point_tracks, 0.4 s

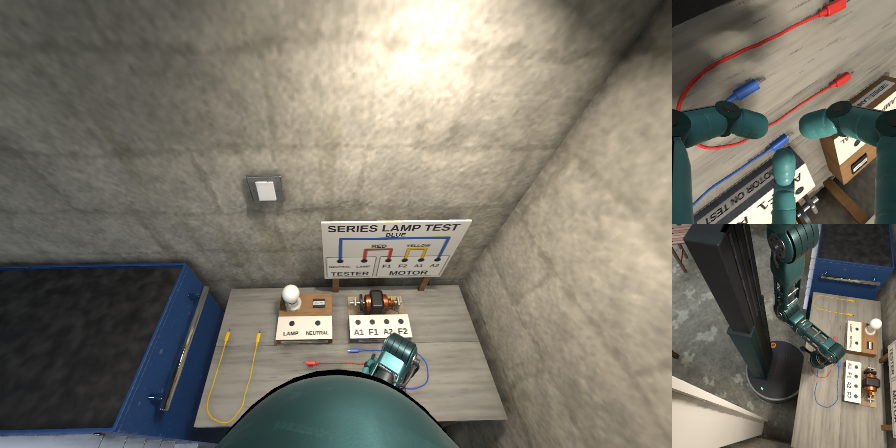R 70 449 742, -47 46 76, -53 -83 17, 27, tips 0 -22 136, 19 11 136, -19 11 136. Base. Camera 954, 0 -67 -74
0: (385.5, 380.8, 0.651)
1: (364.1, 388.4, 0.738)
2: (355.0, 373.0, 0.746)
3: (0.000, -0.022, 0.136)
4: (0.019, 0.011, 0.136)
5: (-0.019, 0.011, 0.136)
base: (0.000, 0.000, 0.000)

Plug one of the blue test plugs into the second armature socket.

0: (386.0, 381.4, 0.651)
1: (364.4, 389.2, 0.738)
2: (355.4, 373.6, 0.746)
3: (0.000, -0.022, 0.137)
4: (0.019, 0.011, 0.137)
5: (-0.019, 0.011, 0.137)
base: (0.007, 0.000, 0.002)
